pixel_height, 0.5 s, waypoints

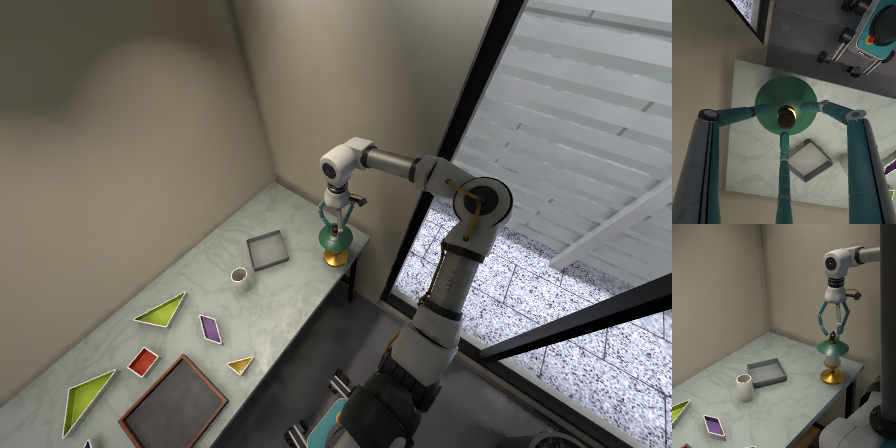R 3 756 530, 0 100 0, -79 0 -61, 53, tips 0 -31 199, 31 18 200, -27 17 200. Base. Camera 974, 0 81 58, 100 0 0

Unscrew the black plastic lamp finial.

R336226217500500500504t500496501i499500500m497501500 B500500500
